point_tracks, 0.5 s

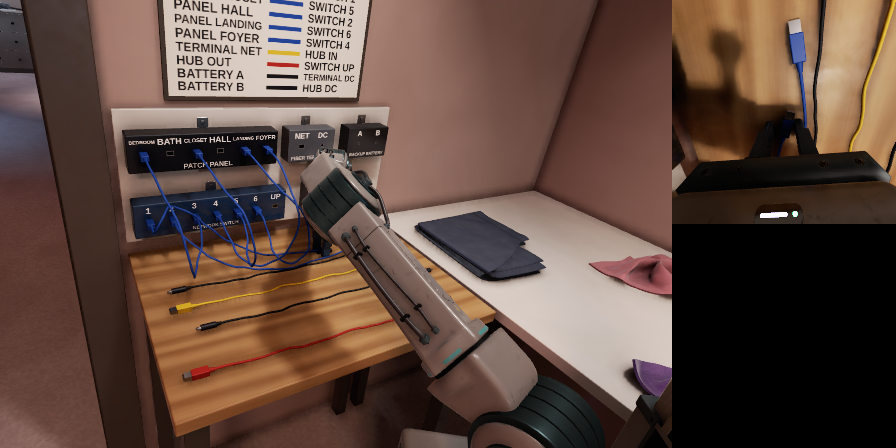R -37 61 1081, -12 89 45, 57 43 -70, 30. Base. Camera 555, 11 -89 -45
0: (325.2, 204.0, 1.027)
1: (314.9, 242.4, 1.099)
2: (325.6, 251.7, 1.064)
base: (0.000, 0.000, 0.000)

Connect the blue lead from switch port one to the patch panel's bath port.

0: (326.5, 204.2, 1.028)
1: (319.3, 245.4, 1.088)
2: (323.8, 249.1, 1.075)
